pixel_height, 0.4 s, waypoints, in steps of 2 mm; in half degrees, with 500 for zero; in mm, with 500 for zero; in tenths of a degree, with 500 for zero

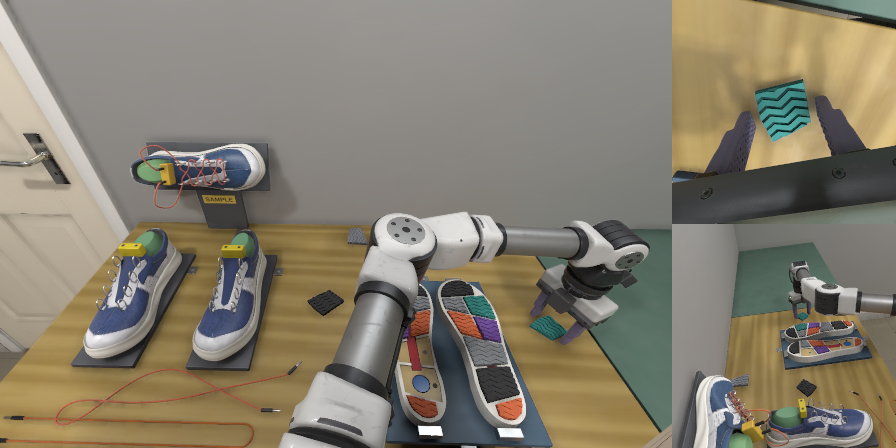R 450 553 362, 0 100 1, 36 1 -93, 60. Base. Camera 1372, 0 62 78, 100 0 0

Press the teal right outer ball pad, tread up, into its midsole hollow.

R550323409500500499483 B500500500
